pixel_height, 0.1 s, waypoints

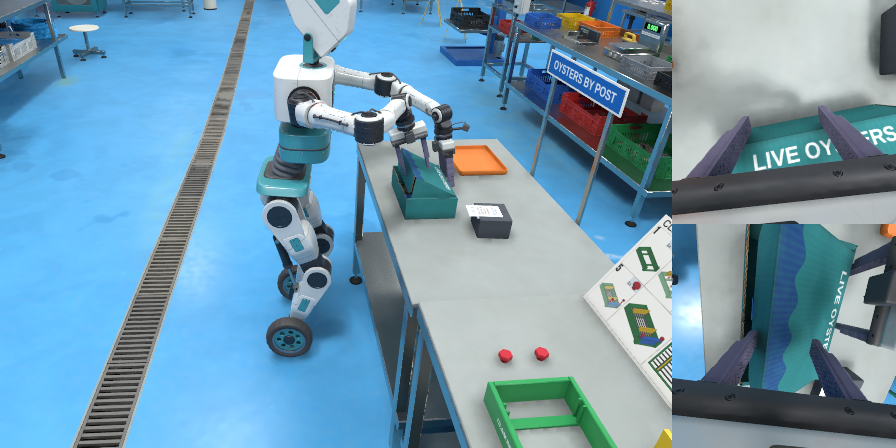R 312 821 1743, 31 95 2, 95 -31 8, 79. L 454 905 1825, 19 97 -12, 5 -14 -99, 100. Base. Camera 972, 1 52 85, 100 -2 0

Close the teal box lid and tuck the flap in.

R416167151500500500499 L446178067500501501501 B500500500
